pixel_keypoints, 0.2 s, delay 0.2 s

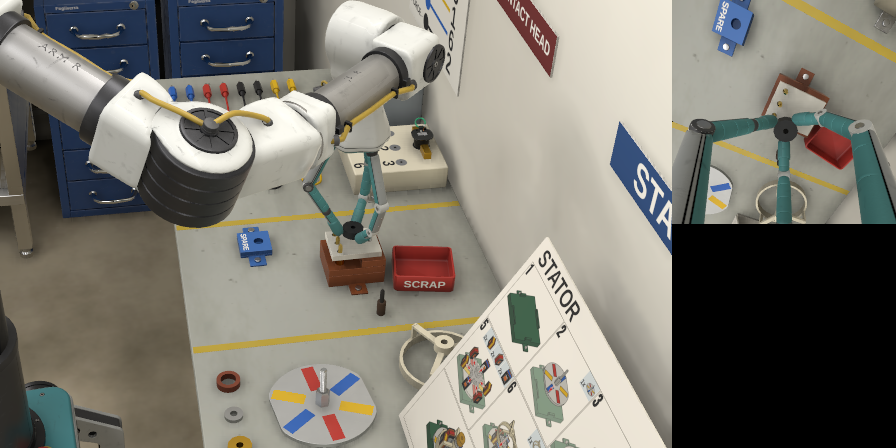R 20 6 1534, -4 80 60, 99 -3 11, 23, tips 0 -15 198, 16 8 199, -17 10 199. Base. Camera 1018, 4 -80 -60

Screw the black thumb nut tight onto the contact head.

R539392515524502513542495517t500514495i478491492m521488493 B500500500
